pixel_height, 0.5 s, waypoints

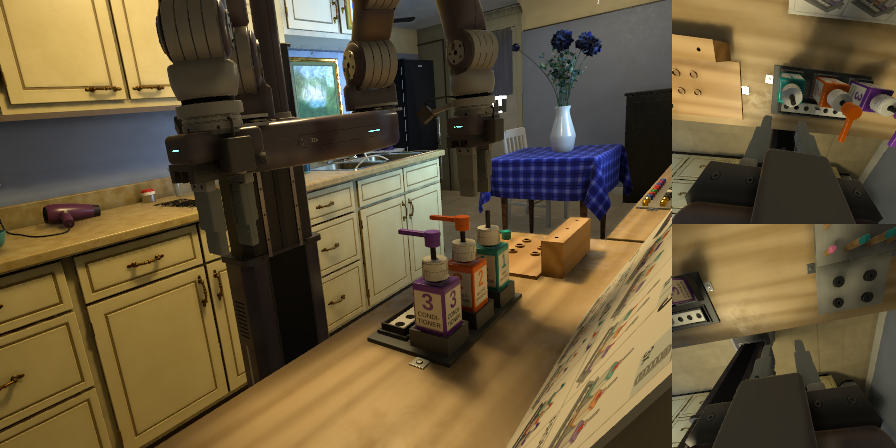R -133 118 485, 0 100 1, -68 1 -74, 30. L 229 140 754, -1 100 0, -73 -1 -69, 35. Base. Camera 347, -3 23 97, 99 11 0

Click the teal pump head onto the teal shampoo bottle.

R232238229500500500500 L494201139500515499500 B500500500
